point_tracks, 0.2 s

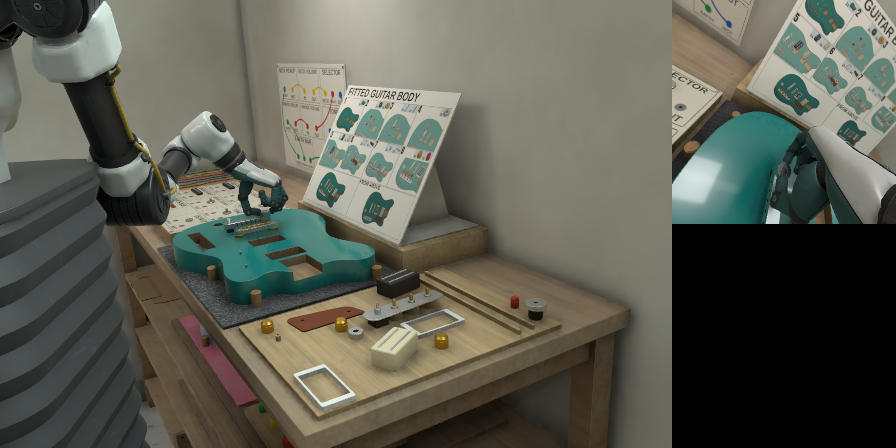R -152 -16 1313, 7 95 30, 95 -16 27, 7, tips 17 31 106, 18 62 108, 6 43 69, -10 40 62, -21 39 56. Base. Camera 1272, -7 -95 -30
0: (259.0, 161.4, 1.277)
1: (258.8, 216.5, 1.309)
2: (271.1, 214.6, 1.317)
3: (0.017, 0.031, 0.106)
4: (0.018, 0.062, 0.108)
5: (0.006, 0.043, 0.069)
6: (-0.010, 0.040, 0.062)
7: (-0.021, 0.039, 0.056)
base: (0.000, 0.000, 0.000)

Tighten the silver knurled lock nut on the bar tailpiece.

0: (259.0, 161.8, 1.277)
1: (260.4, 216.5, 1.312)
2: (269.6, 215.4, 1.315)
3: (0.020, 0.052, 0.094)
4: (0.023, 0.040, 0.094)
5: (0.006, 0.043, 0.066)
6: (-0.010, 0.040, 0.059)
7: (-0.020, 0.040, 0.054)
